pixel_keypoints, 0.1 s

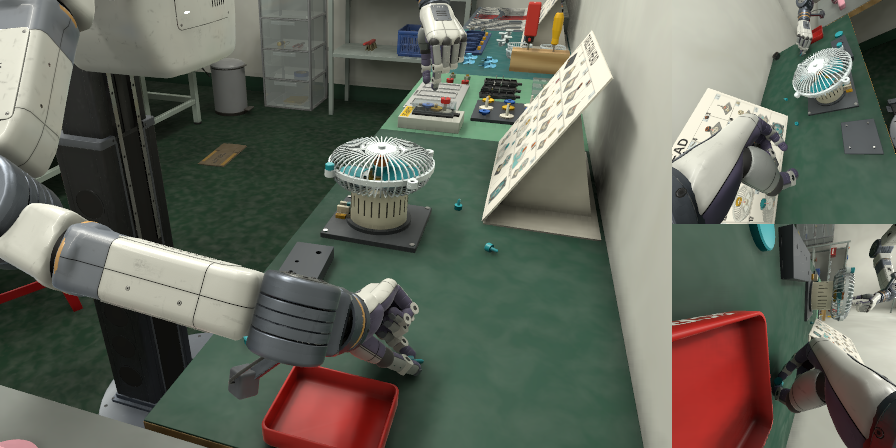R 85 156 645, 71 60 38, -7 -47 88, 2, tips 15 35 124, 16 59 126, 7 44 65, -9 41 57, -21 40 52. L 185 -280 1073, -1 88 48, -19 -47 86, 18, tips 15 -24 124, 15 -70 125, 6 -44 74, -10 -40 66, -21 -39 60. Base. Camera 459, 0 -88 -48

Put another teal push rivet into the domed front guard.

R499604495572696498570681492t501508498i501493498m500501497r499501498l500500500 L599187500590281502598289497t500501500i500500500m500500500r500500500l499500499 B500500500
